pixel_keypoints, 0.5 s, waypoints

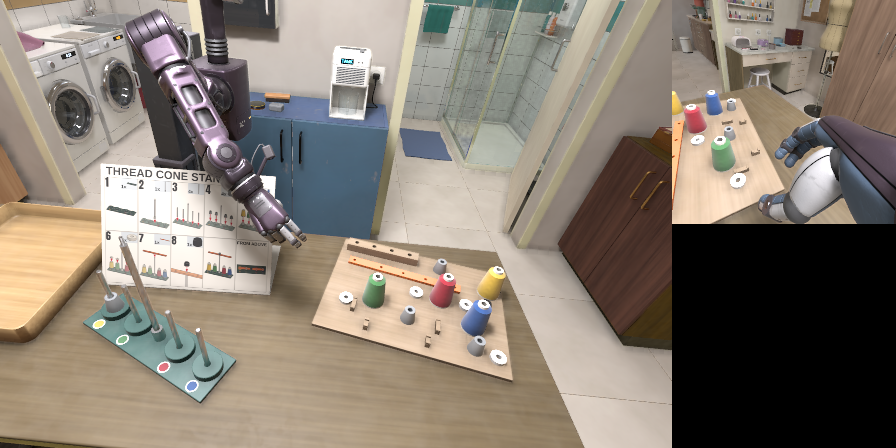R -86 18 723, 42 53 74, 47 57 -68, 38, tips 13 14 104, 20 64 106, 5 65 105, -8 34 55, -18 33 50. Base. Camera 1516, 7 -79 -61

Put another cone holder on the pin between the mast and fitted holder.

R429463502456499505468527499t500500500i500500500m500500500r500500500l500500500 B608510539
